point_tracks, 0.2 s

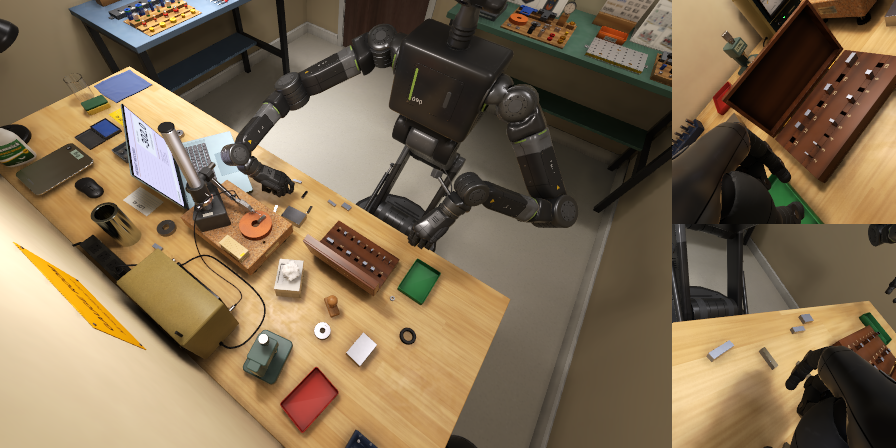R -206 -117 1143, 2 54 84, 100 6 -6, 40, tips 16 9 118, 15 84 118, 7 44 74, -10 40 67, -21 39 60. L 250 48 957, -4 54 84, 84 -43 32, 11, tips 15 -28 125, 15 -65 125, 6 -44 74, -10 -40 66, -21 -39 60. Base. Camera 1712, 4 -54 -84
0: (272.4, 168.3, 1.042)
1: (270.4, 190.5, 1.145)
2: (286.6, 191.3, 1.141)
3: (0.016, 0.009, 0.118)
4: (0.015, 0.084, 0.118)
5: (0.007, 0.044, 0.074)
6: (-0.010, 0.040, 0.067)
7: (-0.021, 0.039, 0.060)
10: (428.2, 216.9, 0.856)
11: (420.5, 236.5, 0.962)
12: (412.8, 241.1, 0.952)
13: (0.015, -0.028, 0.125)
14: (0.015, -0.065, 0.125)
15: (0.006, -0.044, 0.074)
16: (-0.010, -0.040, 0.066)
17: (-0.021, -0.039, 0.060)
base: (0.000, 0.000, 0.000)

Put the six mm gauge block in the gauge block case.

0: (272.4, 168.3, 1.042)
1: (272.3, 190.6, 1.144)
2: (284.7, 191.2, 1.142)
3: (0.016, 0.020, 0.107)
4: (0.016, 0.074, 0.108)
6: (-0.010, 0.040, 0.066)
10: (428.2, 217.0, 0.857)
11: (420.5, 236.5, 0.962)
12: (412.8, 241.1, 0.952)
13: (0.015, -0.028, 0.124)
14: (0.015, -0.066, 0.125)
